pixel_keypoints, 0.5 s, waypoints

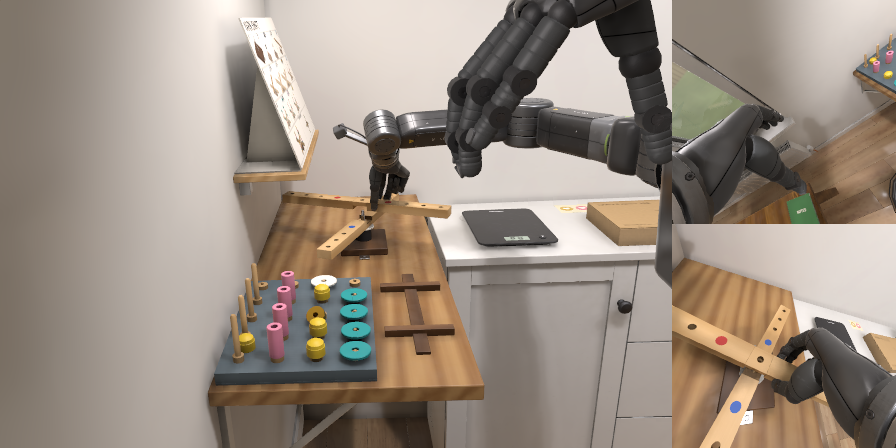R 99 -51 1328, -14 90 42, 44 -33 84, 27, tips 15 25 124, 24 67 126, 6 68 125, -10 43 56, -22 41 51. L 140 -47 352, 5 94 34, 100 -2 -10, 96, tips 15 12 123, 21 -106 124, 4 -106 125, -13 -107 122, -28 -104 102. Base. Camera 526, -5 -94 -34

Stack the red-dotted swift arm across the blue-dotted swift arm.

R551402503539477508544471499t505541481i497477492m499481492r500500500l501499501 L741104500 B500500500
